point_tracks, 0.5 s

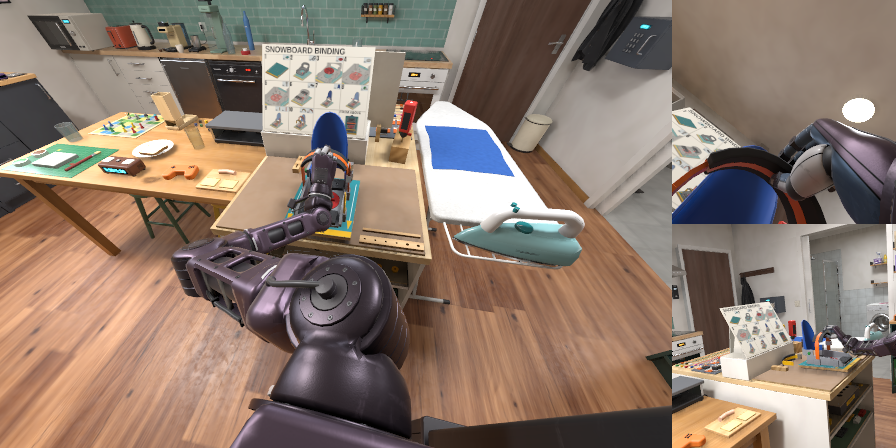R -35 -198 642, 14 -64 75, 4 -76 -65, 3, tips 11 30 104, 17 46 104, 1 45 104, -9 36 47, -19 35 43. Base. Head -78 46. Camera 513, 0 -69 -72
0: (314.0, 173.7, 0.551)
1: (322.6, 157.5, 0.649)
2: (322.6, 149.9, 0.634)
3: (0.011, 0.030, 0.104)
4: (0.017, 0.046, 0.104)
5: (0.001, 0.045, 0.104)
6: (-0.009, 0.036, 0.047)
7: (-0.019, 0.035, 0.043)
base: (0.000, 0.000, 0.000)
head: (-1.365, 0.804)

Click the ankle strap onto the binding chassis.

0: (314.6, 178.3, 0.560)
1: (323.1, 161.8, 0.658)
2: (323.1, 155.3, 0.645)
3: (0.016, 0.057, 0.091)
4: (0.017, 0.033, 0.099)
5: (0.004, 0.031, 0.096)
6: (-0.009, 0.035, 0.047)
7: (-0.018, 0.036, 0.043)
